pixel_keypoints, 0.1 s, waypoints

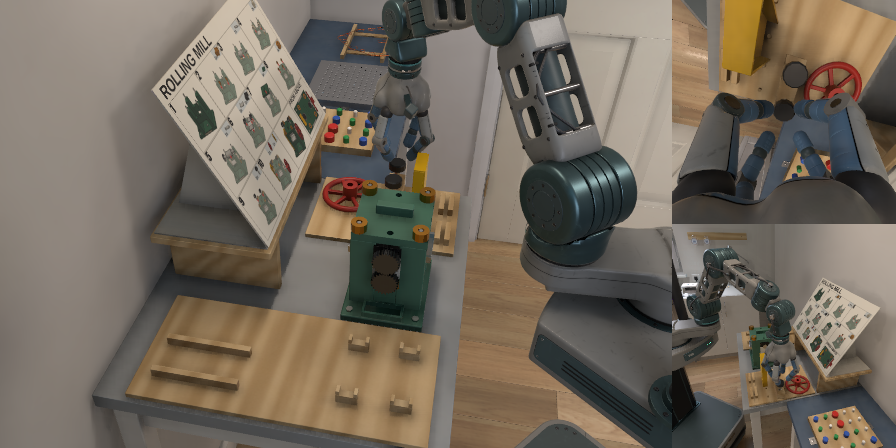R 122 -150 1349, 0 77 64, -75 -43 51, 42, tips 0 -30 157, 30 0 157, 0 31 158, -31 0 158. Base. Camera 849, 0 -77 -63

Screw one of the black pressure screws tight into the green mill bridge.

R564315508574404507548385509t500500501i500500500m500500500r500500500 B500500500
